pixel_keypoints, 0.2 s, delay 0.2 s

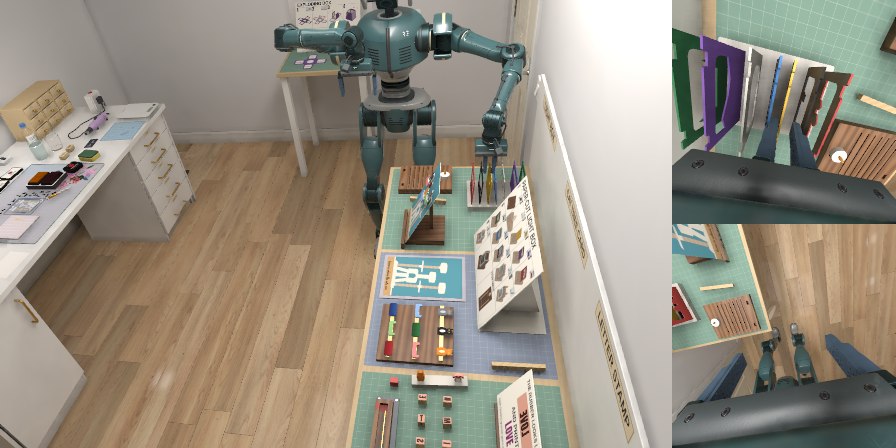R 86 -492 1906, 13 75 65, -98 -1 22, 110. L 571 -203 1906, 12 75 65, -98 -2 21, 18. Base. Camera 1283, -13 -75 -65

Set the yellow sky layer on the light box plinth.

R518256500 L653377500647418500654417501 B500500500
